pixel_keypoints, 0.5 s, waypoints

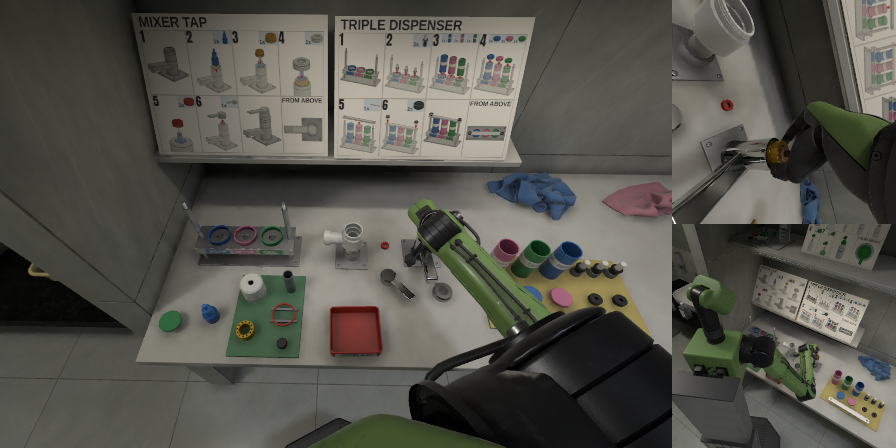R 238 13 826, 48 34 81, -39 -74 55, 18, tips 16 24 124, 17 69 126, 7 44 66, -10 41 58. Base. Head -25 53. Camera 787, 0 -60 -80

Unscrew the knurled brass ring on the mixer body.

R591539485597511510587508490t499508498i499490498m500501496r500502498 B500500500
